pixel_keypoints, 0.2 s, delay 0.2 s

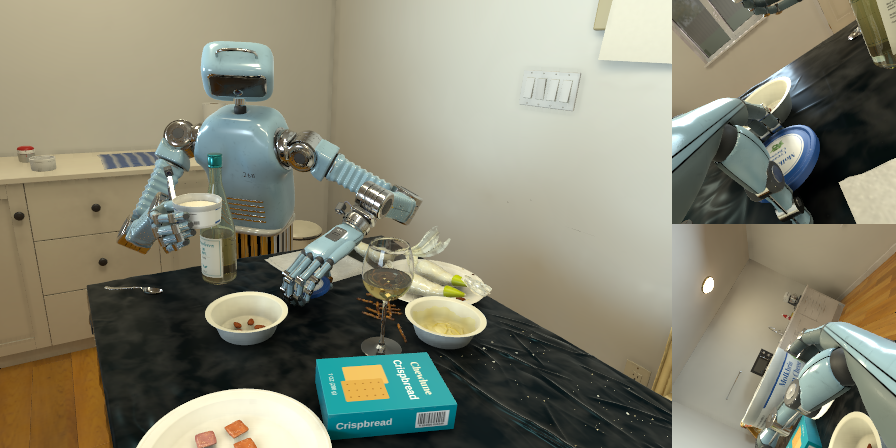R -268 -22 927, 95 -13 -29, -24 31 -92, 83, tips 16 40 128, 25 140 127, 6 138 127, -11 129 123, -27 132 106. L -54 143 1048, -8 93 37, 72 -20 67, 93, tips 16 -36 130, 26 -148 127, 6 -144 127, -12 -140 122, -27 -142 106. Camera 513, 4 -94 -33

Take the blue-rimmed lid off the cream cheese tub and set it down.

R311493500372471493349491508t501519501i499478501m500485500r500500500 L478526503494589504453614500t500503497i500496500m500496500r500497500l500497500
